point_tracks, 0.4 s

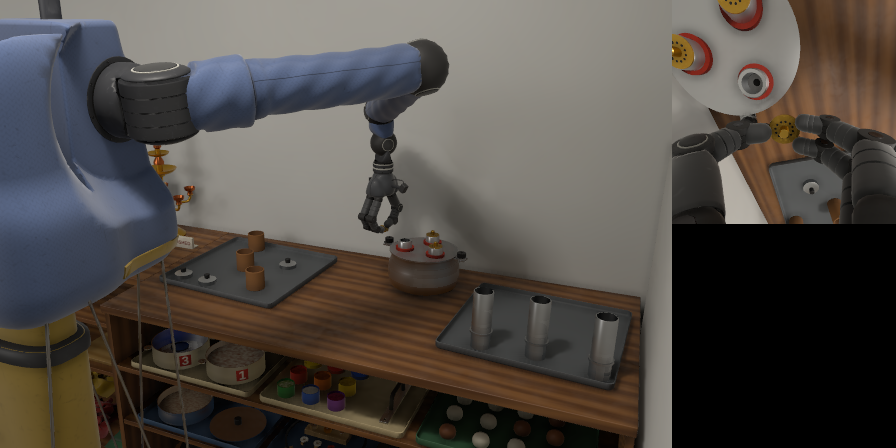R 138 16 1951, 0 95 33, -69 24 -68, 26, tips 0 -26 159, 15 22 160, -15 22 160. Base. Camera 823, -1 -95 -32
0: (381.7, 189.7, 1.911)
1: (385.8, 226.4, 1.966)
2: (376.0, 230.1, 1.935)
3: (0.000, -0.026, 0.159)
4: (0.015, 0.022, 0.160)
5: (-0.015, 0.022, 0.160)
base: (0.000, 0.000, 0.000)

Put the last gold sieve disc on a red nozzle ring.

0: (404.1, 193.2, 1.915)
1: (406.5, 230.3, 1.965)
2: (400.1, 232.9, 1.944)
3: (0.000, -0.024, 0.157)
4: (0.015, 0.020, 0.159)
5: (-0.015, 0.020, 0.159)
